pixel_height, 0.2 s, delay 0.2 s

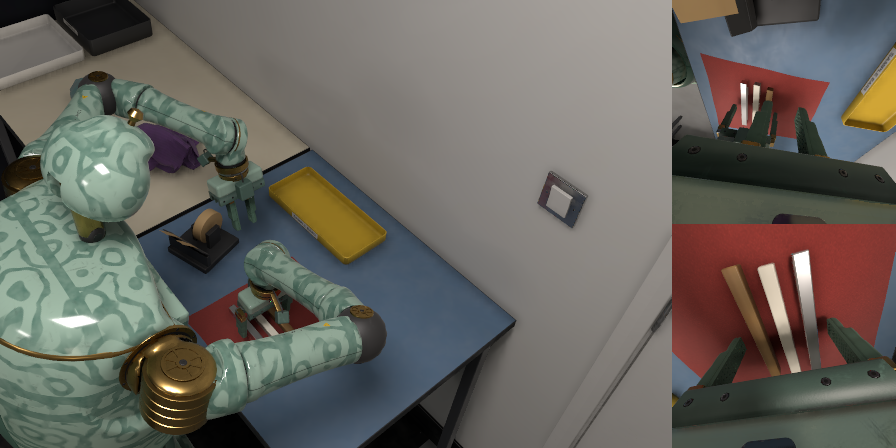R -89 1252 878, -5 100 7, -78 0 -63, 104. L -142 1110 1036, 15 97 -20, 78 0 63, 30. Base. Camera 1282, 4 73 68, 100 -5 0

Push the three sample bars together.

R264320020500500500499 L243219172500500500500 B500500500
